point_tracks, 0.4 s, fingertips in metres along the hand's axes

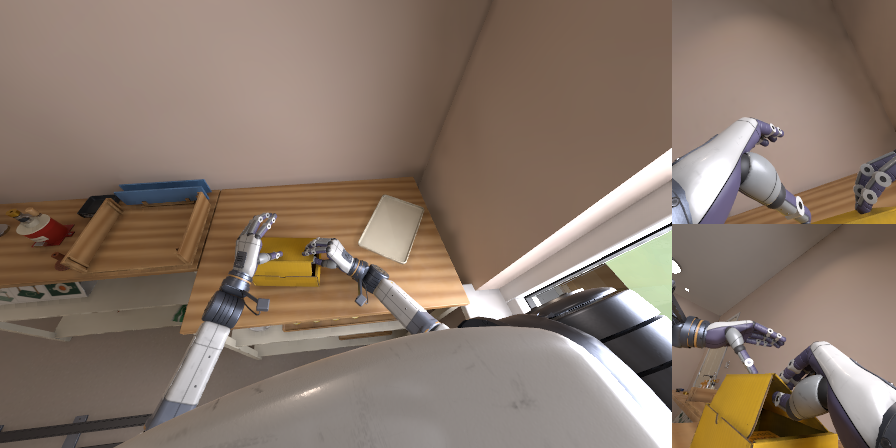R -88 94 687, -96 2 29, -17 -85 -50, 2, tips 15 36 124, 20 53 125, 4 52 124, -12 53 121, -28 50 109. L -173 35 641, 43 -34 84, 9 94 34, 96, tips 15 12 123, 21 -106 124, 4 -107 125, -13 -106 122, -28 -105 102. Base. Head -18 53. Camera 740, 0 -60 -80
0: (344.2, 254.5, 0.652)
1: (307.1, 256.3, 0.692)
2: (305.5, 250.8, 0.681)
3 thumb: (0.015, 0.036, 0.124)
4 index: (0.020, 0.053, 0.125)
5 middle: (0.004, 0.052, 0.124)
6 ring: (-0.012, 0.053, 0.121)
7 little: (-0.028, 0.050, 0.109)
10: (242.1, 254.4, 0.540)
11: (278.2, 253.2, 0.660)
12: (270.7, 215.9, 0.621)
13 thumb: (0.015, 0.012, 0.123)
14 index: (0.021, -0.106, 0.124)
15 middle: (0.004, -0.107, 0.125)
16 ring: (-0.013, -0.106, 0.122)
17 little: (-0.028, -0.105, 0.102)
base: (0.000, 0.000, 0.000)
head: (-0.309, 0.927)

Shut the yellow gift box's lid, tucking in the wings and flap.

0: (344.2, 254.5, 0.653)
1: (307.2, 256.2, 0.693)
2: (305.6, 251.0, 0.683)
3 thumb: (0.018, 0.051, 0.119)
4 index: (0.020, 0.041, 0.121)
5 middle: (0.005, 0.049, 0.122)
10: (243.7, 255.9, 0.548)
11: (279.0, 254.5, 0.669)
12: (271.7, 217.7, 0.630)
15 middle: (0.004, -0.106, 0.125)
16 ring: (-0.013, -0.106, 0.121)
17 little: (-0.028, -0.104, 0.103)
head: (-0.310, 0.927)
